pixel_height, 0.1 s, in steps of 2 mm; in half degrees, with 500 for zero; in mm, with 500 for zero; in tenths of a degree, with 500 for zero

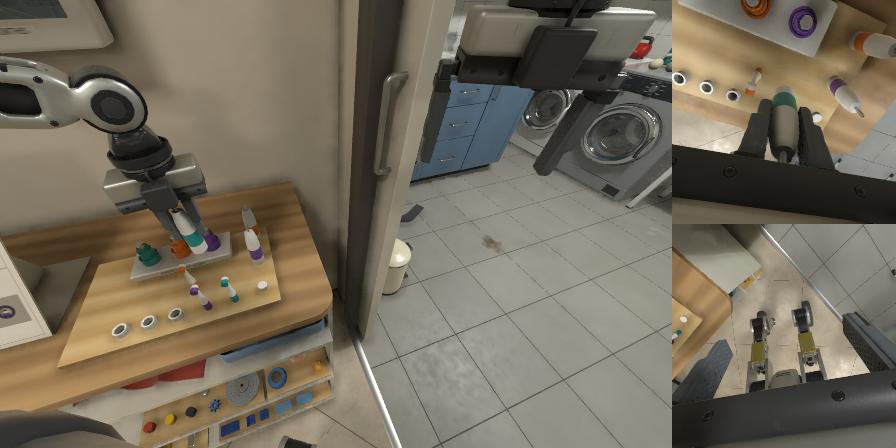R 162 134 245, 0 100 0, 98 0 -22, 110. L -254 304 298, 1 100 0, 89 -1 45, 25. Base. Camera 1303, 0 70 71, 100 0 0

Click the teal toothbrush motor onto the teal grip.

R484154584500500500500 L160223499500500501475 B500500500
